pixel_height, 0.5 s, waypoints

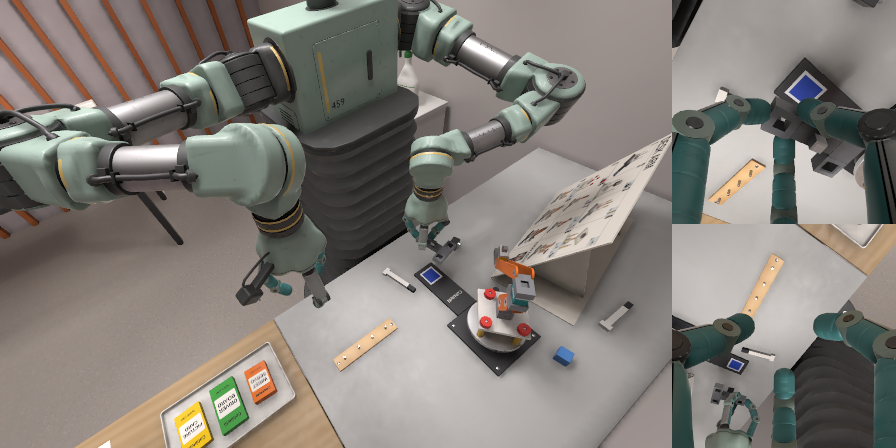R -106 410 261, 0 100 0, -56 0 83, 50, tips 0 -33 146, 29 16 146, -29 17 146. L 134 599 492, 0 100 0, 97 0 24, 23, tips 0 20 146, 16 -10 145, -17 -10 146. Base. Camera 725, -10 72 69, 99 14 0

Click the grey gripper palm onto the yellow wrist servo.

R306284315500500500501t500500500i500500500m501499500 L460228166501383499485t500485493i484509491m519513488 B500500500
